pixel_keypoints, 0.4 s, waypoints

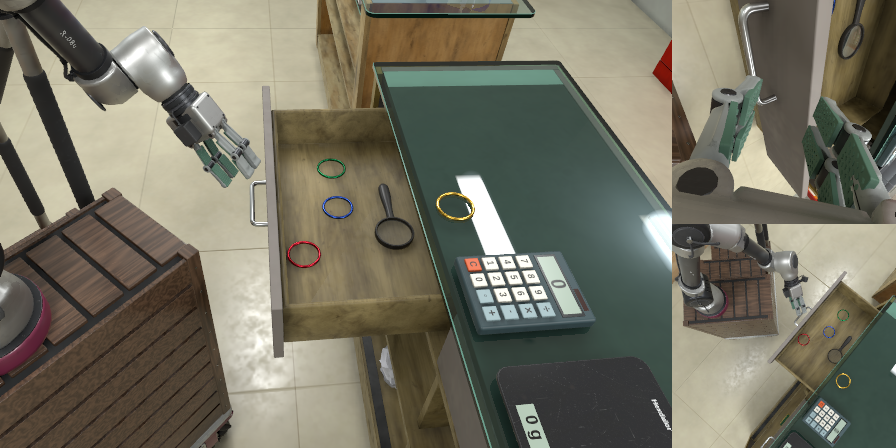R -187 -105 995, 54 70 47, 79 -22 -58, 51. Camera 839, 6 -68 -73

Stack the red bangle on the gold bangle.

R383322457403409471431407454
